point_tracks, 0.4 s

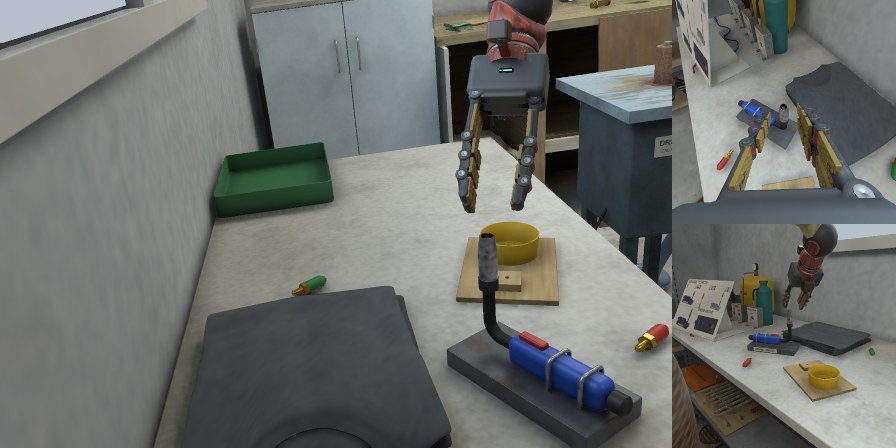R 183 -39 729, -22 91 -36, -91 -6 40, 44. Camera 1264, -12 -91 -40
0: (504.7, 102.6, 0.772)
1: (520.7, 190.5, 0.716)
2: (465.1, 188.4, 0.741)

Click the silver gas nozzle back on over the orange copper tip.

0: (507.0, 50.1, 0.772)
1: (546.9, 133.4, 0.706)
2: (447.7, 134.0, 0.751)
